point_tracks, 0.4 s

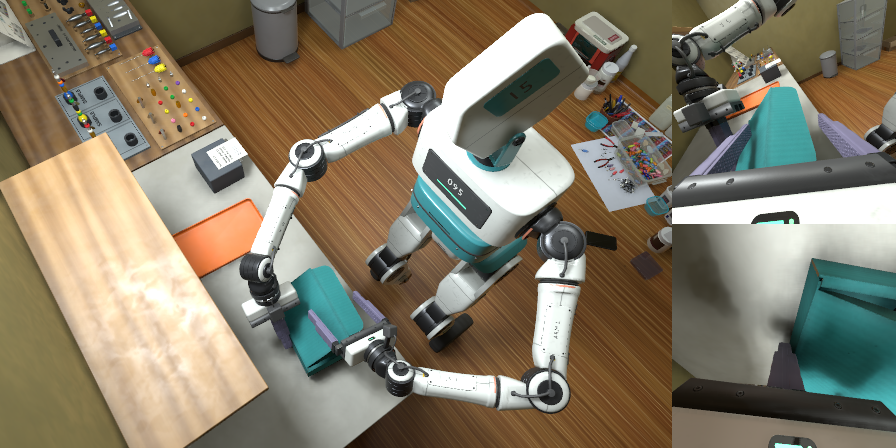R -128 305 1271, 21 79 58, 87 -42 26, 0. L -2 209 1251, -55 -50 67, 83 -28 48, 124. Base. Camera 2120, 4 -46 -89
0: (272.5, 309.0, 1.202)
1: (282.1, 343.0, 1.269)
2: (289.0, 339.3, 1.274)
10: (361.8, 336.1, 1.170)
11: (357.2, 295.5, 1.286)
12: (309.7, 315.8, 1.217)
base: (0.000, 0.000, 0.000)

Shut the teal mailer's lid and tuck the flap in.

0: (272.5, 309.0, 1.202)
1: (282.0, 343.0, 1.269)
2: (289.1, 339.2, 1.274)
10: (361.3, 335.9, 1.164)
11: (357.7, 294.4, 1.278)
12: (309.4, 315.6, 1.213)
